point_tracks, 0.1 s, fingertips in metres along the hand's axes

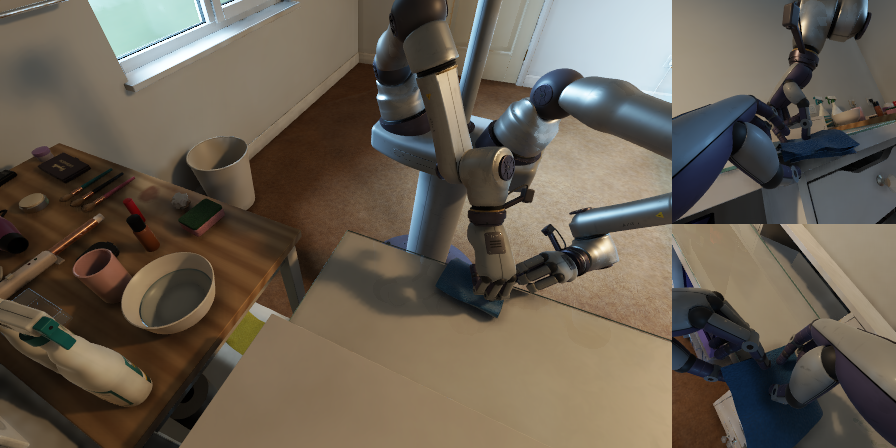R 308 130 683, 5 66 75, 6 75 -66, 13, tips 16 26 137, 24 74 138, 5 37 99, -11 30 89. L 363 126 706, -85 48 22, 36 24 90, 27, tips 16 -17 137, 26 -85 138, 6 -37 99, -11 -31 88. Camera 1358, -5 -69 -73
0: (503.1, 251.2, 0.593)
1: (480.8, 278.8, 0.694)
2: (486.4, 292.7, 0.672)
3 thumb: (0.016, 0.026, 0.137)
4 index: (0.024, 0.074, 0.138)
5 middle: (0.005, 0.037, 0.099)
6 ring: (-0.011, 0.030, 0.089)
10: (559.9, 256.0, 0.681)
11: (503.1, 282.6, 0.728)
12: (505.2, 280.8, 0.685)
13 thumb: (0.016, -0.017, 0.137)
14 index: (0.026, -0.085, 0.138)
15 middle: (0.006, -0.037, 0.099)
16 ring: (-0.011, -0.031, 0.088)

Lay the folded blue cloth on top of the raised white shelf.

0: (504.1, 251.9, 0.597)
1: (481.1, 279.3, 0.698)
2: (487.5, 292.3, 0.677)
3 thumb: (0.016, 0.028, 0.137)
4 index: (0.024, 0.075, 0.138)
10: (559.9, 256.0, 0.681)
11: (503.1, 282.6, 0.728)
12: (505.3, 280.9, 0.685)
14 index: (0.025, -0.084, 0.138)
15 middle: (0.005, -0.037, 0.099)
